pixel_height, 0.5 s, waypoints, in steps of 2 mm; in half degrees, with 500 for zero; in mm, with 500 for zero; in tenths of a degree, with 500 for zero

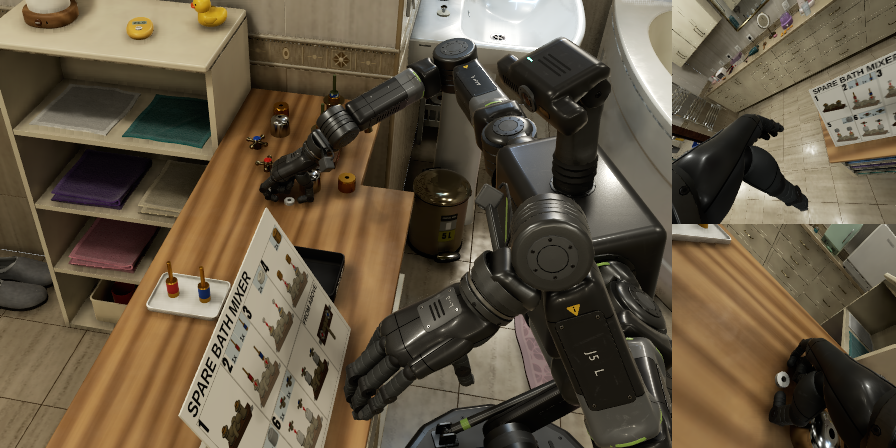R -83 1042 1334, 0 100 0, -100 0 3, 25, tips 17 21 107, 16 77 107, 6 44 73, -10 40 65, -22 40 58. L 92 624 499, 0 100 0, 99 0 16, 96, tips 15 12 123, 21 -106 124, 4 -106 125, -13 -107 122, -28 -104 102. Base. Camera 1838, 1 64 77, 100 -2 0

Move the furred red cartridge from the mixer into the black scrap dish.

R288180427500500500497t500500500i501496501m500500500r500500500l501499501 L411381607500500500500 B500500500
